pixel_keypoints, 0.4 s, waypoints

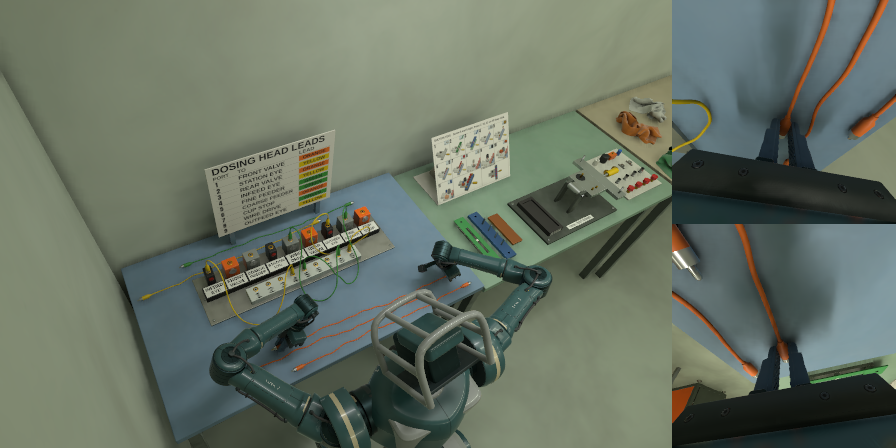R 423 187 1738, 32 45 83, -42 -72 55, 13. L -181 395 1516, -43 71 56, 46 71 -54, 13. Base. Camera 1451, 7 -63 -77

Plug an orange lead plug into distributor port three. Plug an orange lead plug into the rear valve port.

R605539464609564468606557464 L462629465451665475448655471 B500500500
